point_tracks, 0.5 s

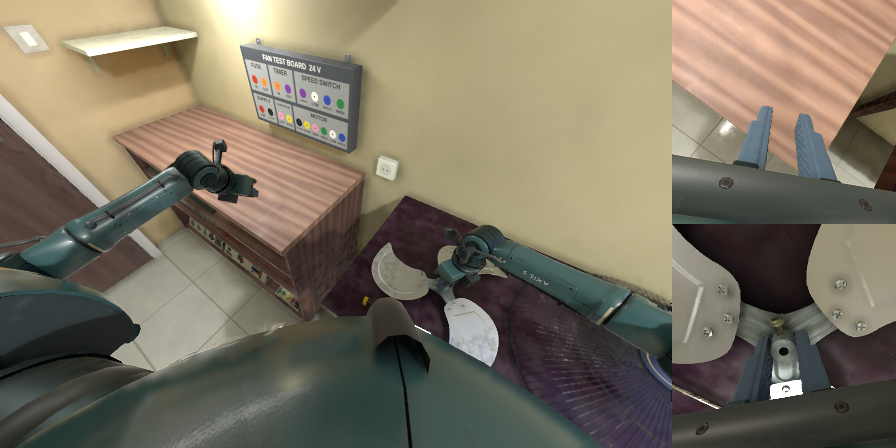R 313 174 650, -2 65 76, 93 -27 26, 23. L -251 -92 660, 12 7 99, 98 14 -13, 23. Base. Head 11 49. Camera 1395, 0 -66 -75
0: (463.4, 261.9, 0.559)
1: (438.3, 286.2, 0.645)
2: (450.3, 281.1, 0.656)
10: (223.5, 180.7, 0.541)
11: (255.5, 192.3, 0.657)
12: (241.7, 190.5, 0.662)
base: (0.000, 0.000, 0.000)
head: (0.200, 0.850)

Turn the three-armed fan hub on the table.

0: (460.0, 266.0, 0.574)
1: (437.3, 288.5, 0.661)
2: (446.3, 284.6, 0.670)
10: (223.5, 180.6, 0.541)
11: (255.4, 192.3, 0.657)
12: (241.6, 190.5, 0.663)
head: (0.201, 0.847)
